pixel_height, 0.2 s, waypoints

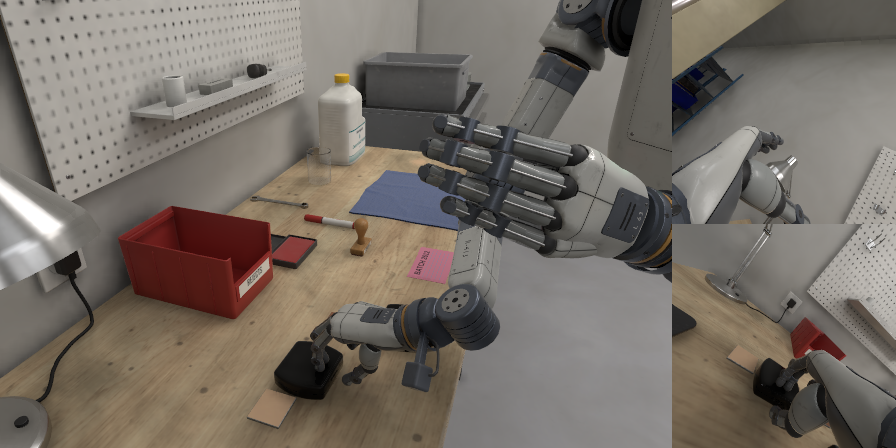R -11 497 518, -34 92 18, -82 -38 42, 28, tips 15 26 124, 24 67 125, 7 70 125, -10 41 66, -22 39 60. L 96 117 356, -85 -13 51, 42 42 80, 96, tips 15 12 123, 21 -106 124, 4 -106 125, -13 -107 122, -28 -104 102. Camera 528, -1 45 89, 100 2 0

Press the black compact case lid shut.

R336369029500500498501t500496500i500505500m500501500l500500500 L461148411500500500500
